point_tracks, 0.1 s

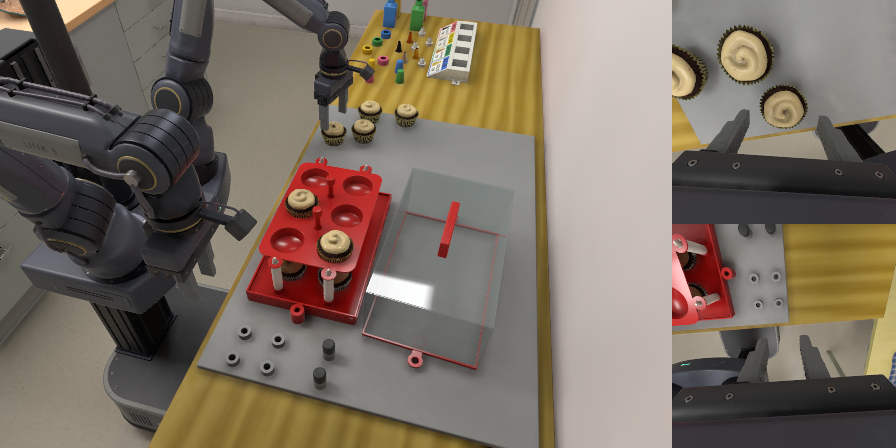R -187 78 668, 0 69 73, -26 70 -67, 36. L -6 -276 1247, -1 69 72, -51 62 -60, 79. Base. Camera 800, 0 -69 -72
0: (179.0, 219.2, 0.581)
1: (207.9, 264.5, 0.686)
2: (189.7, 296.1, 0.649)
10: (332.9, 72.6, 1.160)
11: (322.6, 125.1, 1.218)
12: (342.5, 106.3, 1.277)
base: (0.000, 0.000, 0.000)

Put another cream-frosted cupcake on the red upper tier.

0: (179.0, 219.1, 0.581)
1: (207.9, 264.4, 0.686)
2: (189.8, 296.1, 0.649)
10: (332.8, 77.8, 1.170)
11: (322.7, 129.6, 1.227)
12: (342.3, 110.8, 1.286)
